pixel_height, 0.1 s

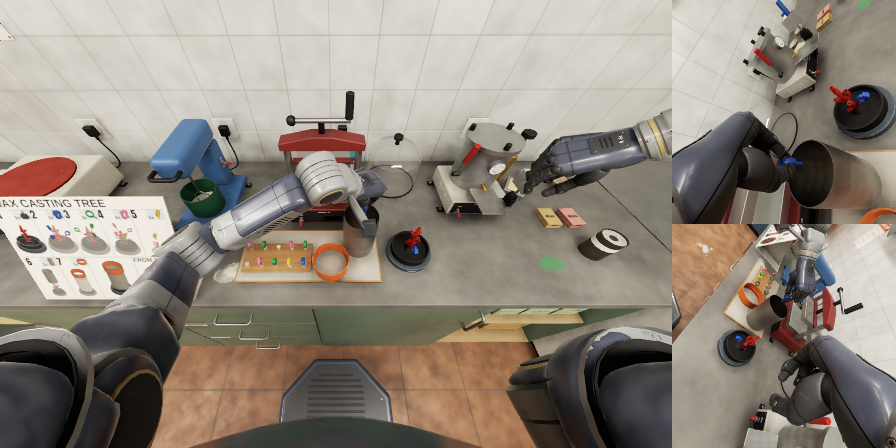R 411 321 329, 5 97 24, -98 0 20, 9, tips 15 30 124, 16 63 125, 6 44 74, -10 40 66, -22 39 60. L 73 428 384, -4 95 30, -83 13 -54, 0, tips 15 -39 124, 17 -51 125, 6 -44 67, -10 -42 59, -22 -40 54. Base. Head 0 53. Camera 640, 0 80 61, 100 0 0

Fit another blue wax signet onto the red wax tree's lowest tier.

R538189320500500500501t500500500i500500500m500500500r500501501l500500500 L377206205487481491500t501494498i501505498m500500500r500500500l500500500 E500500
